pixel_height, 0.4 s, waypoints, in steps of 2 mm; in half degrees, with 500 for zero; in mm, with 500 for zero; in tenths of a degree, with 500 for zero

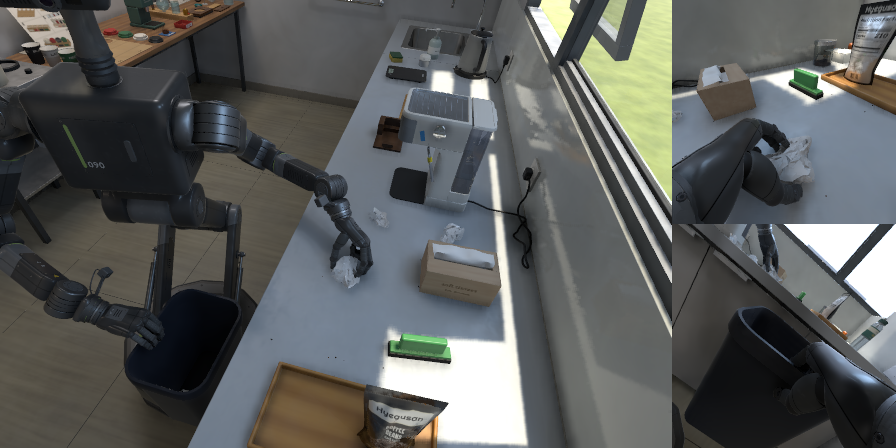R -406 901 507, 42 91 -6, 90 -42 -13, 0, tips 16 38 124, 21 55 125, 6 53 125, -13 53 119, -27 61 108. L 83 765 643, -18 83 -52, -91 5 40, 54, tips 15 -8 125, 24 -78 125, 6 -77 125, -10 -40 66, -21 -39 59. Base. Camera 1583, 5 68 73, 100 -7 0

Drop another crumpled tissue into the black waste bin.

R155334342499500499499t502533483i499486494m499489493r500497499l500500500 L346268409500501500487t500493500i500508500m500508500r500500499l500500500 B500500500
